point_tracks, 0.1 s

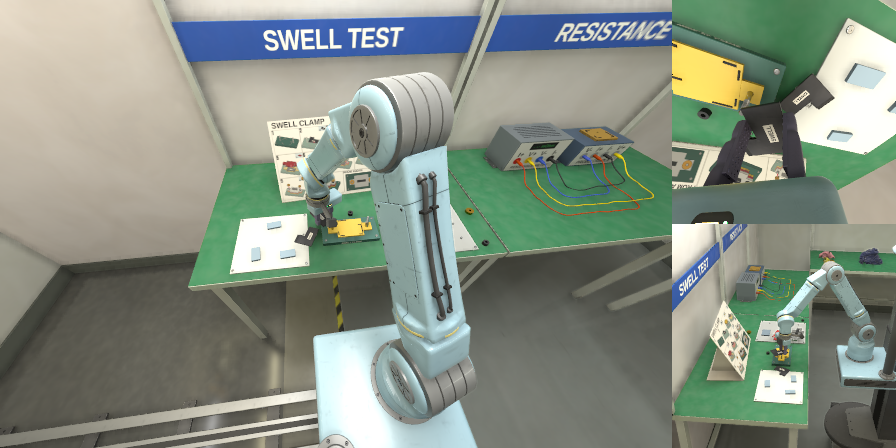R -54 -11 720, -2 65 76, -78 47 -42, 38. Base. Head -8 50. Camera 636, 0 -65 -76
0: (316.5, 191.3, 0.629)
1: (325.4, 215.5, 0.732)
2: (310.8, 223.9, 0.708)
base: (0.000, 0.000, 0.000)
head: (-0.134, 0.868)

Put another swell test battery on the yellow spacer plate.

0: (330.4, 190.1, 0.626)
1: (335.1, 213.7, 0.731)
2: (326.3, 224.0, 0.702)
